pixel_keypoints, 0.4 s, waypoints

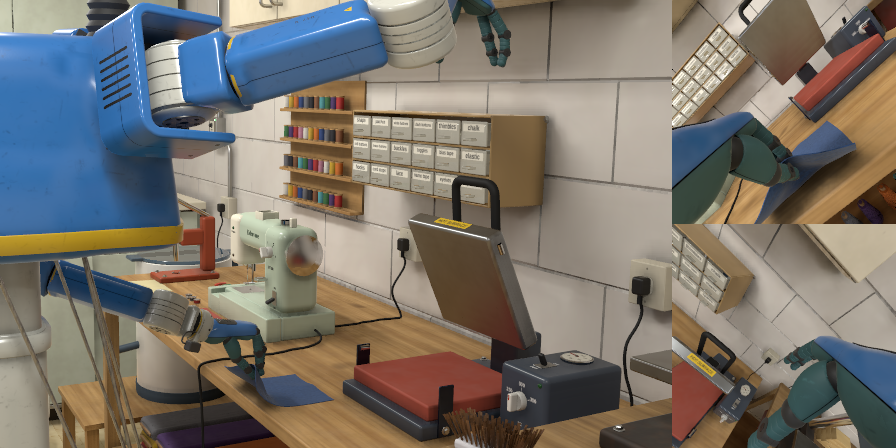R 218 -274 1422, -2 99 14, 88 -5 47, 96, tips 15 -12 123, 21 106 124, 4 106 125. L -157 288 1707, 36 87 34, -80 47 -37, 0, tips 15 -37 126, 21 -51 126, 4 -49 126. Camera 1346, 2 -99 -14

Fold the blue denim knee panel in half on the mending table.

R634144502602249502658254502 L426621517429709507438705508t502479492i499512495m501507496
